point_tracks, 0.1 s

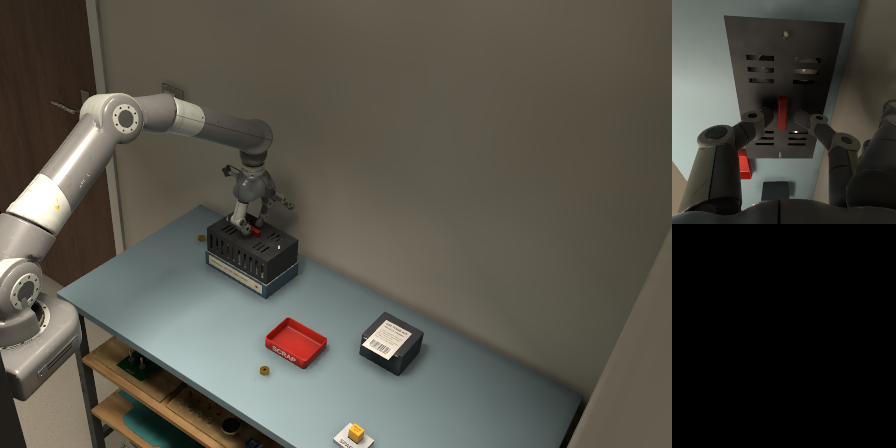R -228 1 1870, -7 80 60, 60 -45 67, 27, tips 0 -26 176, 30 125 157, 0 24 178, -30 125 157. Base. Camera 1272, 9 -81 -58
0: (252.2, 187.5, 1.798)
1: (246.3, 227.4, 1.854)
2: (258.0, 219.7, 1.886)
3: (0.000, -0.026, 0.176)
4: (0.030, 0.125, 0.157)
5: (0.000, 0.024, 0.178)
6: (-0.030, 0.125, 0.157)
base: (0.000, 0.000, 0.000)

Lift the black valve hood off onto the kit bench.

0: (252.0, 189.1, 1.800)
1: (246.2, 228.8, 1.856)
2: (257.9, 221.0, 1.888)
4: (0.030, 0.124, 0.158)
6: (-0.030, 0.124, 0.157)
